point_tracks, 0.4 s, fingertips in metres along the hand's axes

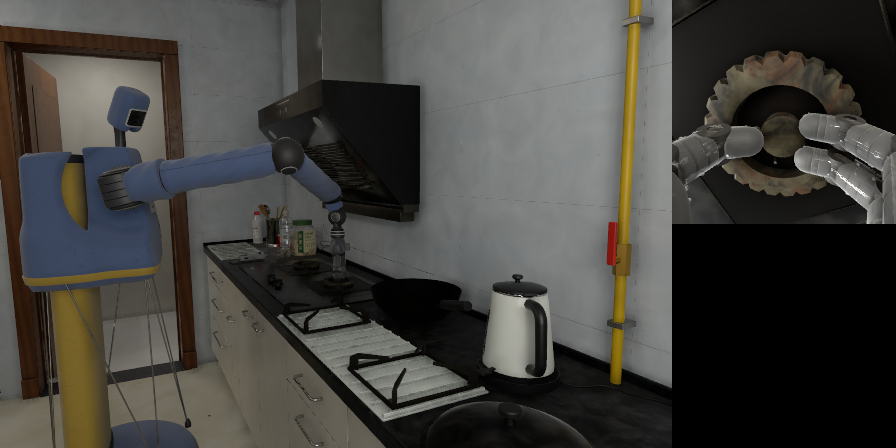R 11 232 1930, 2 100 6, 8 -6 99, 26, tips 0 -28 158, 15 21 160, -15 20 160. Base. Camera 496, -2 -99 -12
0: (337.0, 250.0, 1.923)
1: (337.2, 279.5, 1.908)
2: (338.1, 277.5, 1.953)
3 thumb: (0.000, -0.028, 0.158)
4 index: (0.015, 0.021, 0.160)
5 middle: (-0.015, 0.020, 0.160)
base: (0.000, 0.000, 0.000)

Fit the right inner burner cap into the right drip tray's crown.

0: (337.1, 249.3, 1.923)
1: (337.2, 278.9, 1.903)
2: (338.2, 276.6, 1.957)
3 thumb: (0.000, -0.032, 0.159)
4 index: (0.015, 0.025, 0.160)
5 middle: (-0.015, 0.025, 0.161)
